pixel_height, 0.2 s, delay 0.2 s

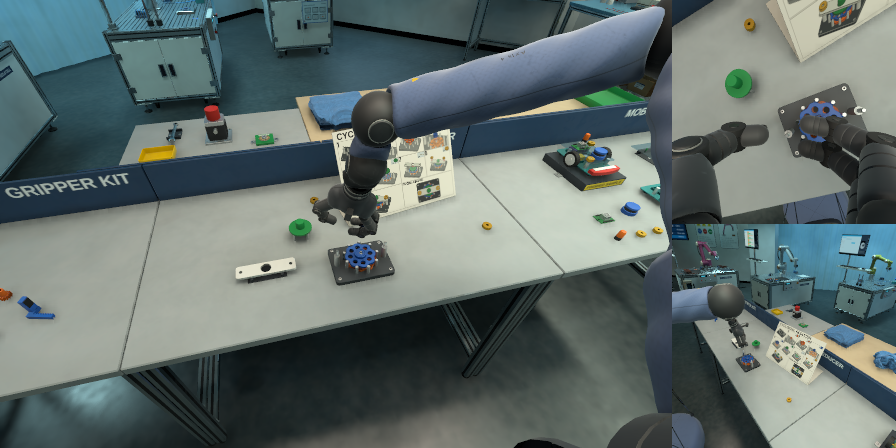R 15 591 602, -15 93 34, 96 22 -17, 33, tips 0 -29 158, 15 27 160, -15 27 160. Base. Head -13 44. Camera 748, 0 70 72, 100 0 0

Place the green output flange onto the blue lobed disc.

R323232121547462496501t500499500i500500500m500500500 B500500500
